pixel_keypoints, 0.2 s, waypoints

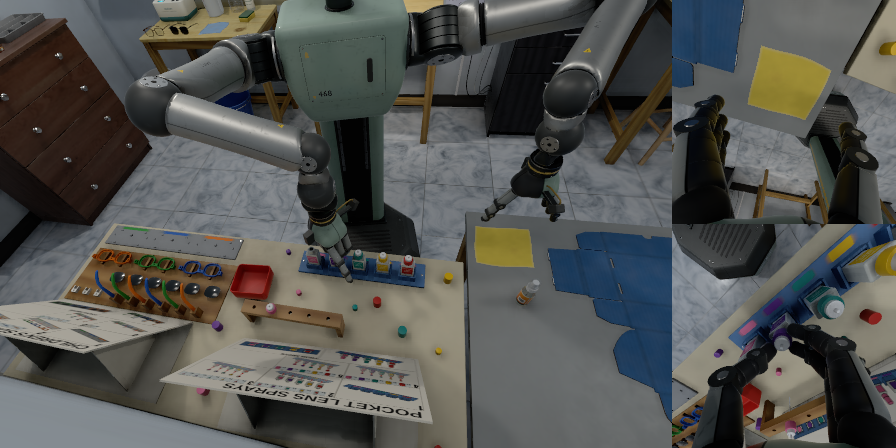R -11 70 831, 11 60 80, 69 53 -50, 13, tips 0 -18 145, 23 13 147, 0 13 147, -23 86 141. L 441 -27 795, 12 59 80, -99 11 7, 126, tips 0 76 145, 23 -74 147, 0 -74 147, -23 -74 147. Base. Camera 1557, -12 -60 -79

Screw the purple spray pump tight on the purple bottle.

R490498498488539495504543502t500499500i500501500m500502500r500501500 L698430500 B500500500
